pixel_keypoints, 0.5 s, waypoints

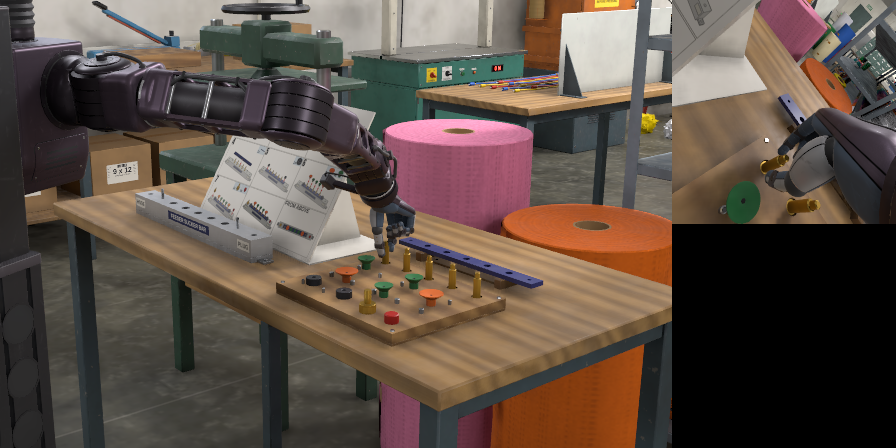R 88 42 1710, 0 96 27, 52 -23 82, 11, tips 13 22 104, 13 56 105, 5 37 62, -8 33 56, -18 33 50. Base. Camera 550, 0 -96 -27

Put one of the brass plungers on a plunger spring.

R550436500546539502552533498t500505500i500496500m500500500r500500500l500500500 B500500500
